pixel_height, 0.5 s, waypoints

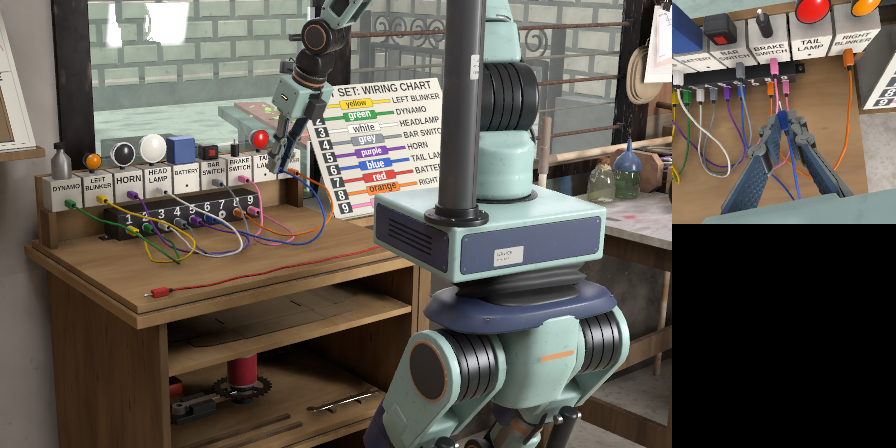R -108 377 1864, -32 90 29, 68 1 73, 12. Camera 530, 0 26 97, 100 -1 0

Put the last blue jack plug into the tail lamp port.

R278169120500520499488
